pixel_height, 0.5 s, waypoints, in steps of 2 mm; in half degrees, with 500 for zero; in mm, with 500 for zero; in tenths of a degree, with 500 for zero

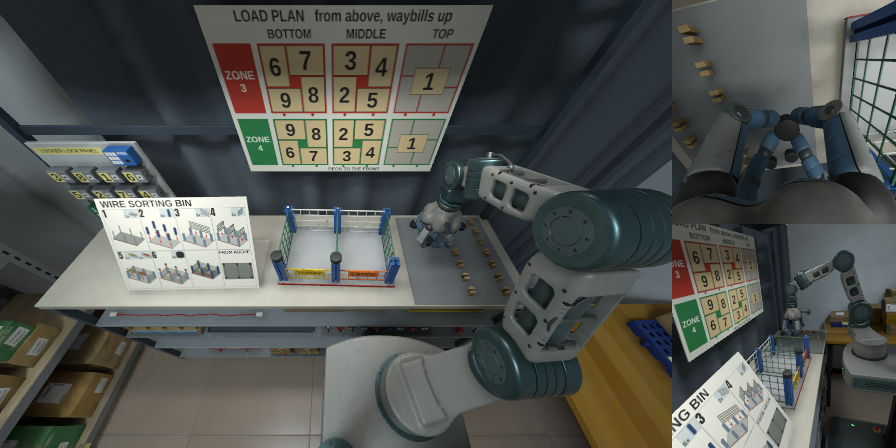R 305 589 437, 0 100 1, -57 -1 82, 28, tips 0 -21 156, 26 0 157, 0 26 157, -21 0 156. Base. Camera 1551, 0 76 65, 100 0 0

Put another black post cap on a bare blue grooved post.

R409245510499500500485t500508497i482500492m500482492r513500494 B500500500
